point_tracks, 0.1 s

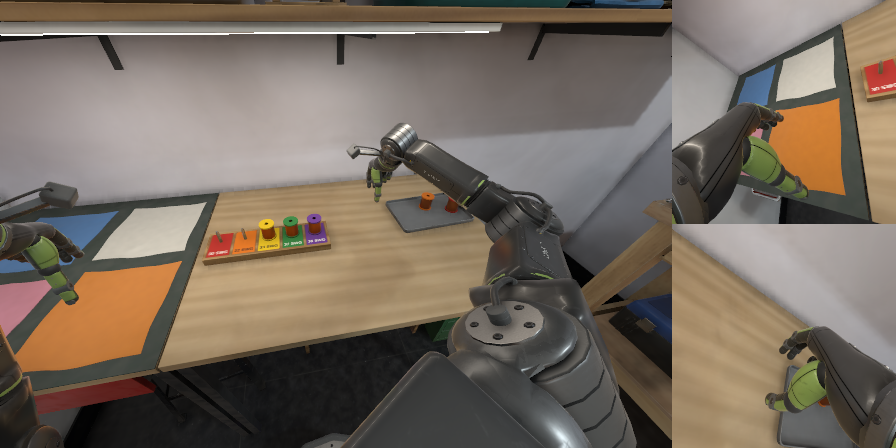R 121 -105 741, 0 76 65, -8 -65 76, 62, tips 15 8 125, 24 86 125, 6 85 125, -10 40 66, -21 39 59. L -456 86 405, 0 76 64, 63 50 -59, 96, tips 15 12 123, 21 -106 124, 4 -106 125, -13 -107 122, -28 -104 102. Base. Head -39 40. Camera 1336, 0 -76 -65
0: (377.8, 153.4, 0.663)
1: (376.1, 197.0, 0.710)
2: (370.9, 182.9, 0.772)
3: (0.015, 0.008, 0.125)
4: (0.024, 0.086, 0.125)
5: (0.006, 0.085, 0.125)
6: (-0.010, 0.040, 0.066)
7: (-0.021, 0.039, 0.059)
10: (7.8, 218.7, 0.328)
11: (68.8, 295.8, 0.371)
12: (71.5, 253.3, 0.440)
13: (0.015, 0.012, 0.123)
14: (0.021, -0.106, 0.124)
15: (0.004, -0.106, 0.125)
16: (-0.013, -0.107, 0.122)
17: (-0.028, -0.104, 0.102)
base: (0.000, 0.000, 0.000)
head: (-0.681, 0.700)

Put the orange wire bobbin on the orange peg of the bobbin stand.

0: (390.8, 151.3, 0.673)
1: (387.5, 194.5, 0.719)
2: (382.9, 180.7, 0.782)
3: (0.015, 0.008, 0.124)
6: (-0.010, 0.040, 0.065)
10: (7.8, 218.7, 0.328)
11: (68.9, 295.8, 0.371)
12: (71.6, 253.3, 0.440)
